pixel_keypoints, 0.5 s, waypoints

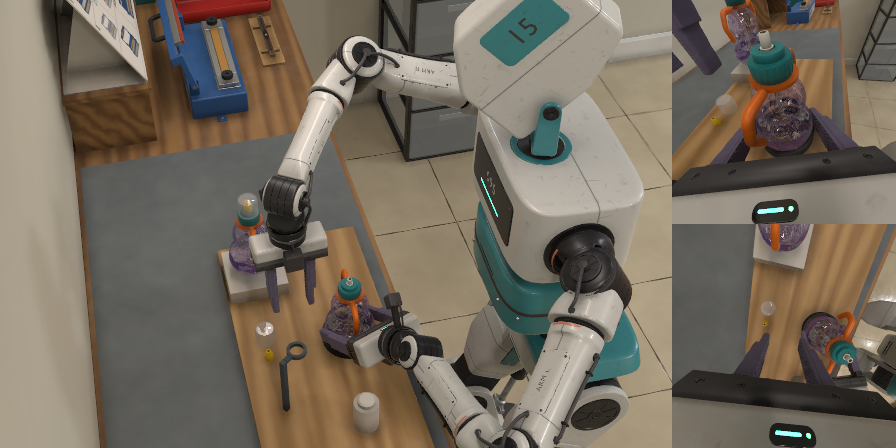R -80 139 1821, 2 71 70, 96 -22 19, 54. L 24 192 1921, -46 -11 88, 83 -40 39, 94. Camera 1533, -1 -72 -70

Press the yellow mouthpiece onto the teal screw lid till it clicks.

R427611534417680532444668532 L543666500532630499490664501
